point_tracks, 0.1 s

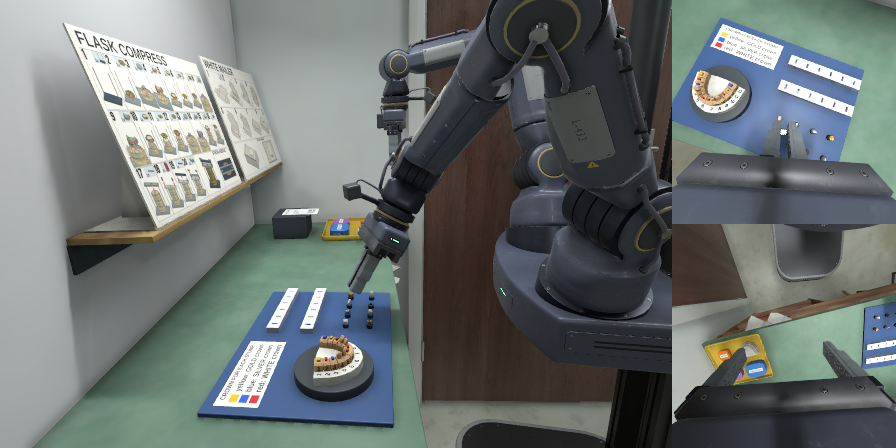R 155 -172 990, 5 96 27, -23 27 -93, 110. L 36 105 666, -45 88 16, -16 -26 95, 9. Camera 368, -5 -96 -27
0: (394.1, 109.0, 0.958)
1: (396.6, 154.3, 1.051)
2: (392.4, 159.9, 0.930)
10: (387.3, 222.7, 0.647)
11: (353.7, 279.7, 0.680)
12: (357.2, 286.4, 0.652)

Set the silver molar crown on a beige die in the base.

0: (394.1, 109.0, 0.958)
1: (396.5, 154.3, 1.051)
2: (392.3, 159.9, 0.930)
10: (377.4, 228.8, 0.589)
11: (341.6, 288.7, 0.628)
12: (341.5, 294.1, 0.609)
